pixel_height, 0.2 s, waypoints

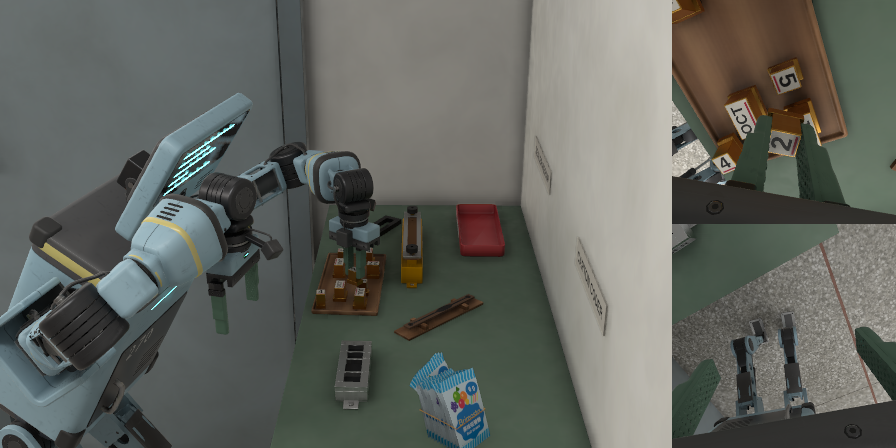R -190 713 1289, 0 100 0, -33 0 -94, 110. L 16 878 1755, 0 100 0, 76 0 -65, 21. Base. Camera 960, -1 40 92, 100 3 0

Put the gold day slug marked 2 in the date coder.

R237309246 L354279080499548500479 B500500500
